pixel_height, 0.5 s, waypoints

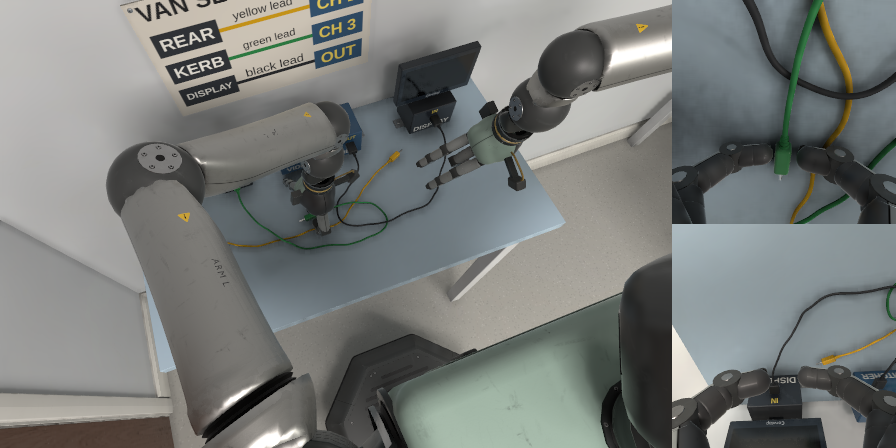R 248 677 436, -9 96 25, -93 0 -36, 21, tips 0 -20 129, 23 102 129, 0 18 131, -23 102 129. L -73 824 382, -15 99 -4, 42 2 -91, 18, tips 0 19 128, 23 -103 129, 0 -16 130, -23 -102 129. Base. Camera 824, -2 91 41, 100 3 0

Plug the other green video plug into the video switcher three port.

R471157146500500500500t500500501i500500500m500501500r500500500 L311217000500500500489t500496501i500500500m500508501r500501501 B500500500
